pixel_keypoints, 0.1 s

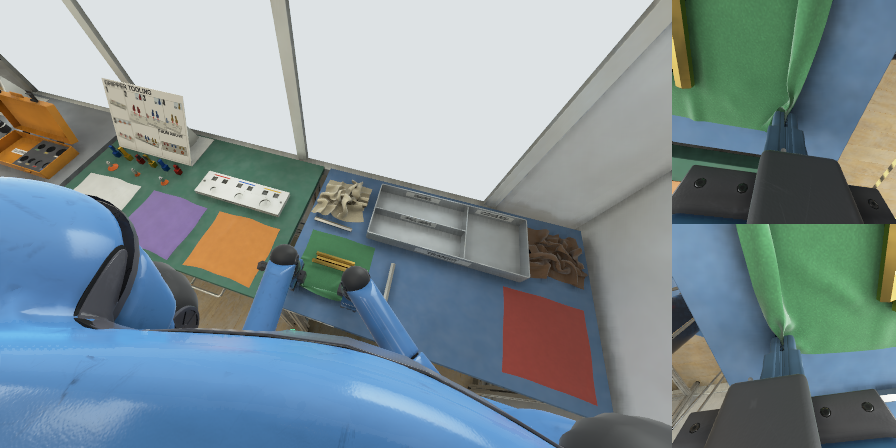R 51 262 860, 0 51 86, 32 -81 48, 2. L -142 206 892, 0 51 86, -31 82 -48, 2. Base. Camera 896, 0 -51 -86

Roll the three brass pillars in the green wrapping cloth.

R516602499513618502514613496 L453571500458590502459585497 B500500500
